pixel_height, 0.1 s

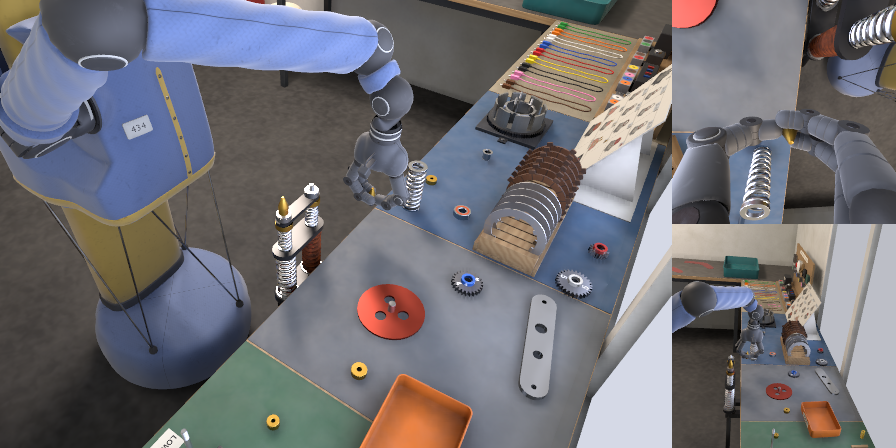R 105 693 825, -3 99 10, -83 -8 55, 0, tips 0 -12 158, 15 0 155, -15 15 161. Base. Camera 782, 2 68 73, 100 -3 0

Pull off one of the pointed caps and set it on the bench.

R378213048501500498500t500516489i500493497m500478486 B500500500
